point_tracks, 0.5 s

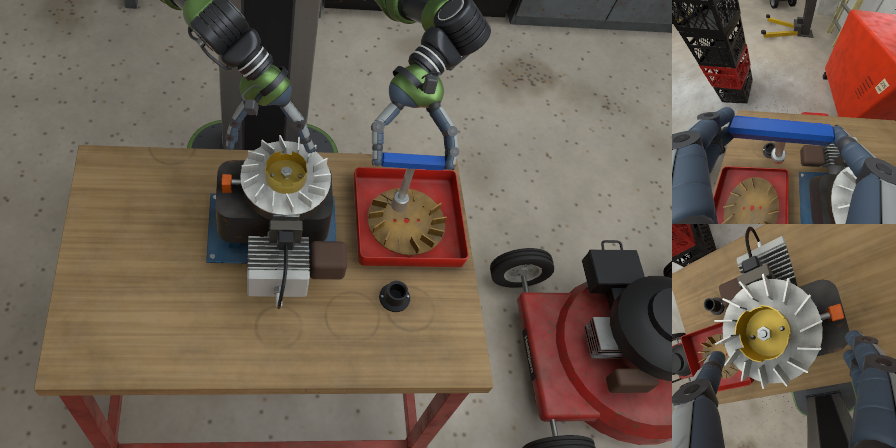R -122 -151 1337, 1 78 62, -99 -10 14, 126, tips 0 -75 145, 12 74 146, -12 74 146. L 128 -109 1202, -5 100 5, -99 -4 -10, 104, tips 0 59 145, 12 -62 147, -12 -62 147. Base. Camera 1319, 10 -53 -84
0: (264.3, 82.8, 1.262)
1: (307.8, 144.5, 1.326)
2: (231.0, 138.2, 1.347)
3: (0.000, -0.075, 0.145)
4: (0.012, 0.074, 0.146)
5: (-0.012, 0.074, 0.146)
10: (415.7, 84.8, 1.196)
11: (375.0, 155.4, 1.196)
12: (448.0, 159.4, 1.208)
13: (0.000, 0.059, 0.145)
14: (0.012, -0.062, 0.147)
15: (-0.012, -0.062, 0.147)
base: (0.000, 0.000, 0.000)

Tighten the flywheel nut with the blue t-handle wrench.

0: (239.6, 66.0, 1.282)
1: (293.5, 119.6, 1.344)
2: (216.6, 137.1, 1.336)
3: (0.000, -0.076, 0.145)
4: (0.012, 0.074, 0.147)
5: (-0.012, 0.075, 0.146)
10: (355.0, 58.6, 1.208)
11: (311.6, 124.6, 1.211)
12: (375.4, 135.0, 1.215)
13: (0.000, 0.027, 0.145)
14: (0.012, -0.035, 0.148)
15: (-0.012, -0.033, 0.148)
